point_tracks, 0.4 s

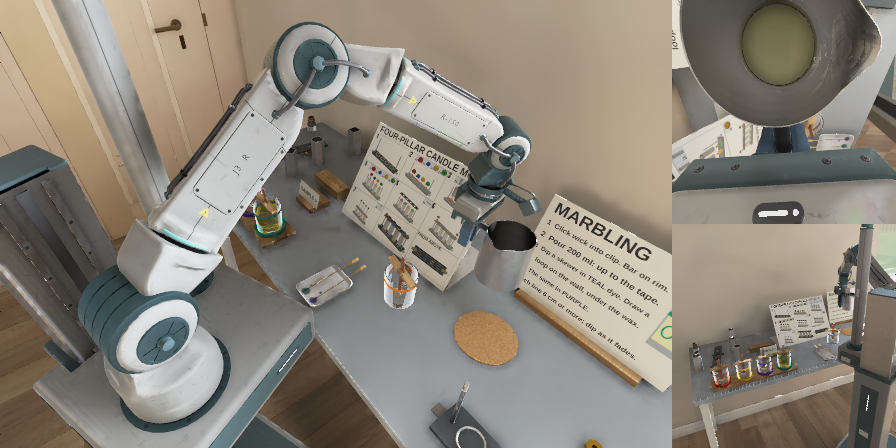R 269 27 798, -3 72 69, -73 46 -51, 14. Base. Camera 784, -2 -76 -65
0: (483.2, 190.7, 0.716)
1: (470.4, 232.4, 0.807)
2: (461.3, 240.2, 0.790)
base: (0.000, 0.000, 0.000)

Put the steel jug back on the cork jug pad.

0: (481.8, 189.2, 0.717)
1: (467.9, 232.7, 0.805)
2: (462.4, 237.4, 0.795)
base: (0.011, 0.000, -0.046)
